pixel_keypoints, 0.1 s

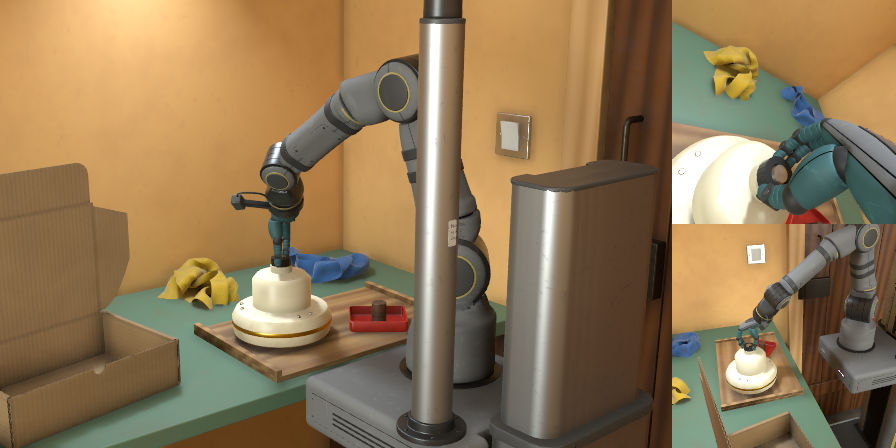R -101 61 1619, -2 97 24, 3 -24 97, 27, tips 15 20 104, 20 60 105, 5 60 105. Base. Camera 617, 0 -97 -25

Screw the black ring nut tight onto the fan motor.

R444453500441552506450545495t500525492i498485496m500486495 B500500500
